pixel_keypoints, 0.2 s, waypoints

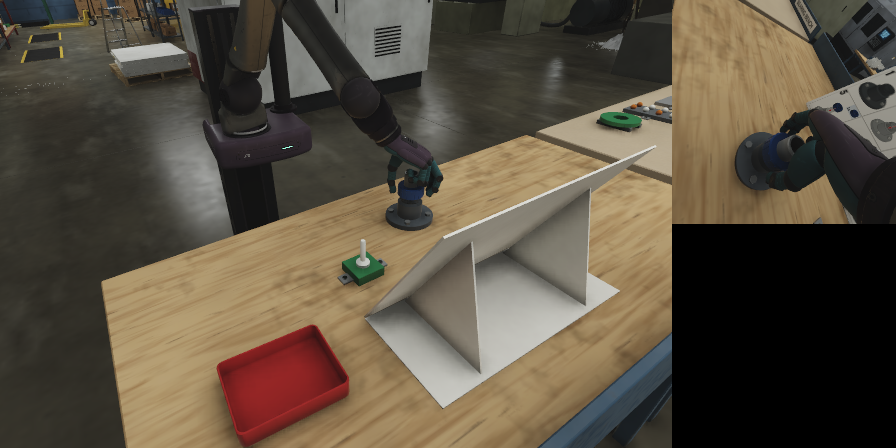R 170 -80 883, 4 83 56, 99 4 -12, 65, tips 15 7 124, 24 87 125, 6 86 125, -10 41 65, -22 39 58. Base. Camera 1374, -4 -83 -56

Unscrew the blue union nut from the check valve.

R577370500555438519592453480t500499500i500500500m500501500r500500501l500500500 B500500500
